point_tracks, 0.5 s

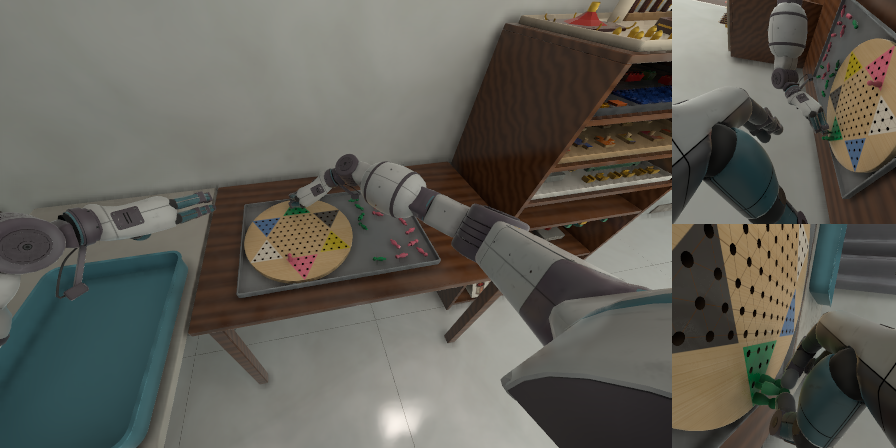R -152 -106 952, -59 -6 80, -68 58 -45, 0, tips 25 43 133, 28 70 136, 9 56 78. L -372 -18 592, -10 -9 99, -92 38 -6, 119, tips 21 14 152, 30 -130 154, 6 -130 154. Base. Camera 683, 0 -69 -72
0: (311.6, 194.5, 0.855)
1: (297.3, 194.0, 0.956)
2: (293.4, 196.8, 0.947)
3: (0.025, 0.043, 0.133)
4: (0.028, 0.070, 0.136)
5: (0.009, 0.056, 0.078)
10: (145.8, 219.1, 0.473)
11: (150.2, 226.5, 0.588)
12: (206.4, 204.4, 0.597)
13: (0.021, 0.014, 0.152)
14: (0.030, -0.130, 0.154)
15: (0.006, -0.130, 0.154)
base: (0.000, 0.000, 0.000)

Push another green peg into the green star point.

0: (312.0, 195.2, 0.859)
1: (297.7, 194.6, 0.960)
2: (293.8, 197.4, 0.951)
3: (0.026, 0.048, 0.131)
4: (0.028, 0.065, 0.133)
10: (145.9, 219.1, 0.474)
11: (150.3, 226.6, 0.588)
12: (206.5, 204.4, 0.597)
13: (0.021, 0.013, 0.152)
